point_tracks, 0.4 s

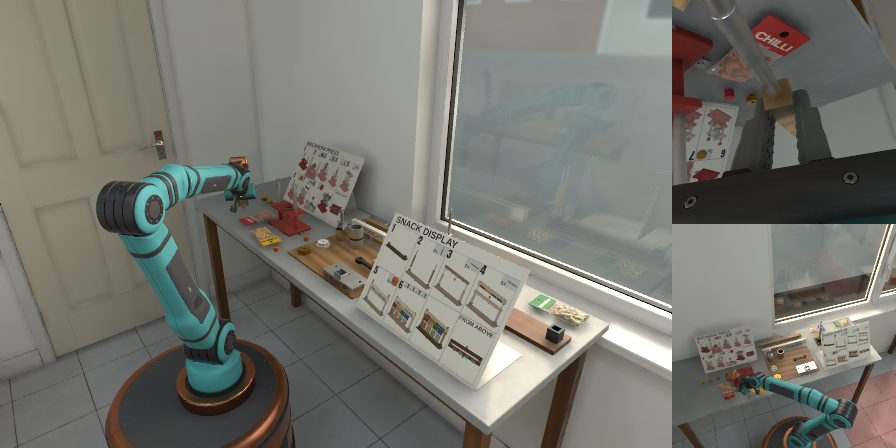R -365 -85 1750, -7 35 93, -99 7 -10, 17. Base. Camera 779, -2 -91 -42
0: (238.3, 188.3, 1.638)
1: (247.0, 201.0, 1.752)
2: (237.5, 201.6, 1.748)
base: (0.000, 0.000, 0.000)

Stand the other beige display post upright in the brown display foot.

0: (238.4, 188.4, 1.637)
1: (245.0, 201.1, 1.751)
2: (239.7, 201.4, 1.748)
base: (0.041, -0.114, 0.000)
